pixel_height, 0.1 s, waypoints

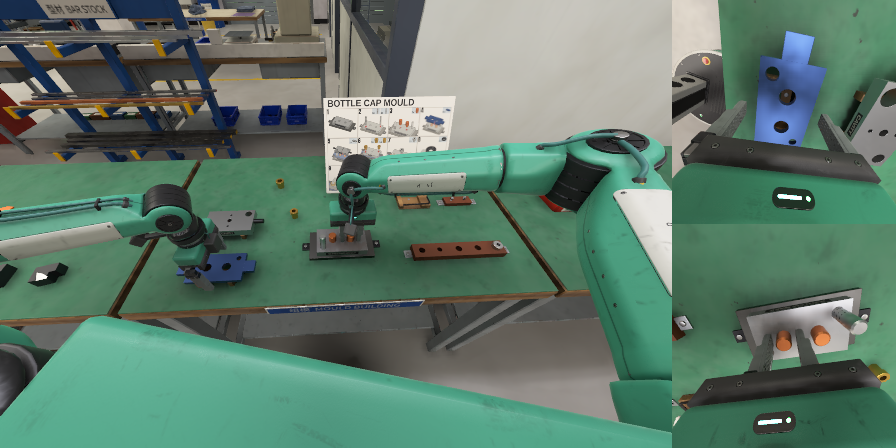R 41 504 376, 0 100 0, -100 0 -5, 34. L -310 508 288, -1 100 0, -5 0 100, 107. Camera 549, 0 77 64, 100 0 0

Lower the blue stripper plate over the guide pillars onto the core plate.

R349236046500500500500 L215266034499500499500
